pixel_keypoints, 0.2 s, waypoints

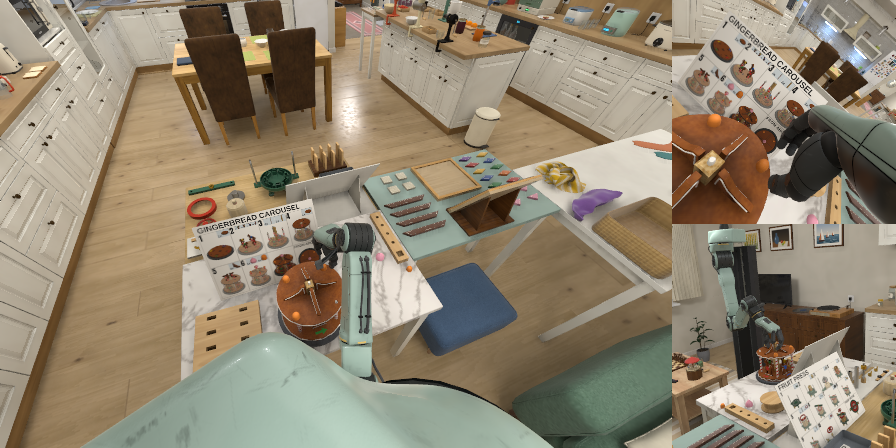R -30 108 843, 0 65 76, -50 -66 56, 44, tips 19 25 149, 31 88 150, 9 88 150, -14 48 79. Base. Head 54 50. Camera 939, 0 -64 -77

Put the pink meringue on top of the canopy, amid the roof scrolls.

R500511534505557527495531534t500497500i500502500m500502500r500501499 B500500500
